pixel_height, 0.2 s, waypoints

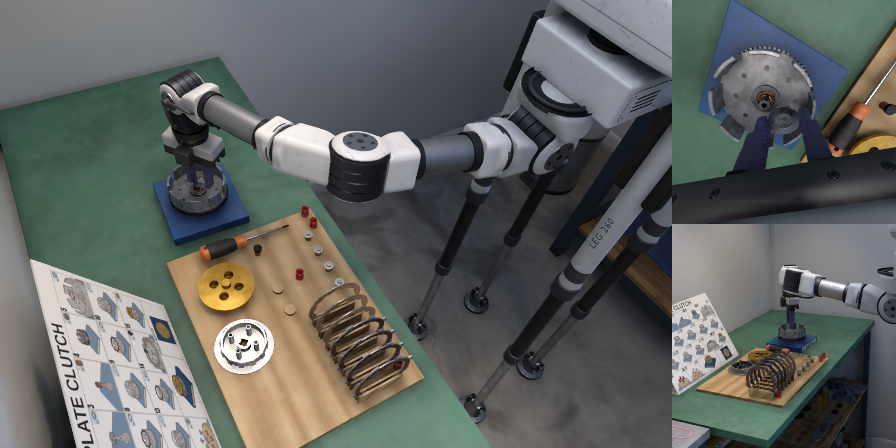R -231 818 759, 0 100 0, 93 0 -38, 33. Base. Camera 933, 5 78 62, 100 -7 0

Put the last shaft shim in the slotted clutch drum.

R195177097500493500467 B500500500
